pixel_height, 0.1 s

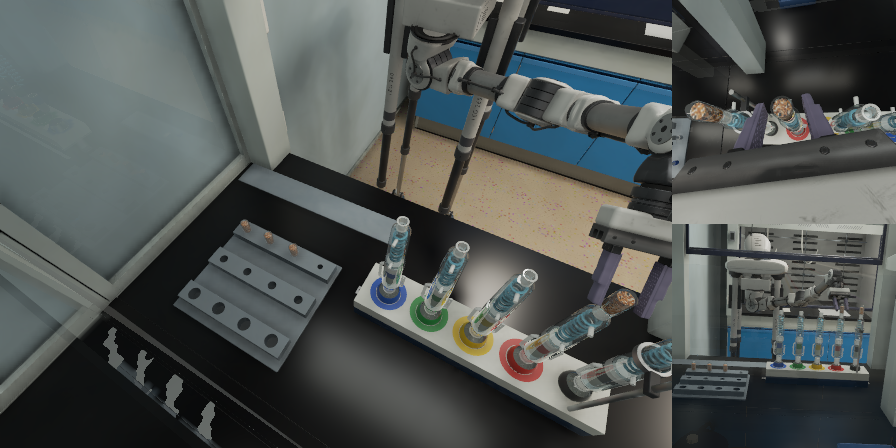R 366 451 176, -25 71 -66, -94 0 35, 46. Base. Camera 862, -4 82 57, 100 4 0

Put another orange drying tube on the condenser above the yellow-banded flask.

R619298413 B500500500
